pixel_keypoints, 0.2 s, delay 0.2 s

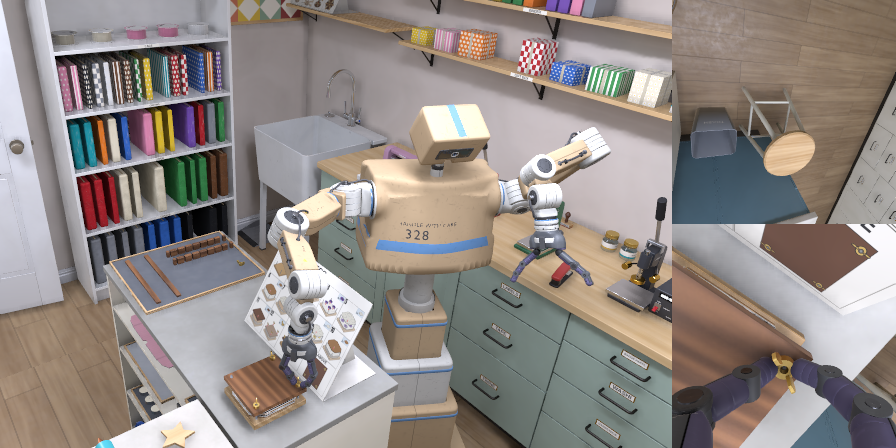R -98 414 1521, -5 88 48, 94 21 -28, 9, tips 0 -13 145, 0 13 146. L 563 162 1525, 9 99 8, 75 -1 -67, 126, tips 0 101 127, 0 -100 130. Base. Camera 2031, 5 -88 -48

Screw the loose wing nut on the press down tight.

R463680500461729503463737497t500517492i500476488 L709523500739593500685587500t500500499i500498499 B500500500
